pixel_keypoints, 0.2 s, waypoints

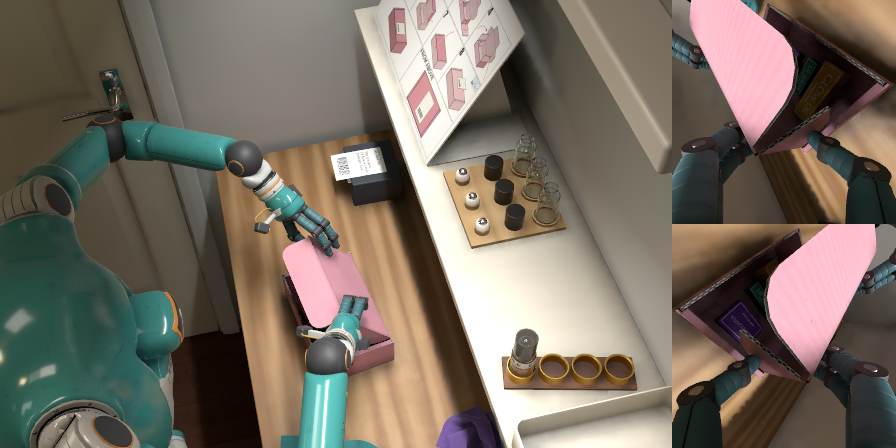R 37 185 1696, 21 -14 97, 10 -98 -16, 50, tips 0 -35 146, 12 33 146, -12 33 147. L -30 47 1812, 63 74 25, -50 14 85, 50, tips 0 34 145, 12 -33 147, -12 -32 147. Base. Camera 1595, -6 -62 -79

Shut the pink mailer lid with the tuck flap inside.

R504678504517675503518624503t500500500i500500500m500500500 L445470505477540502491534504t500500500i500502499m500500500 B500500500
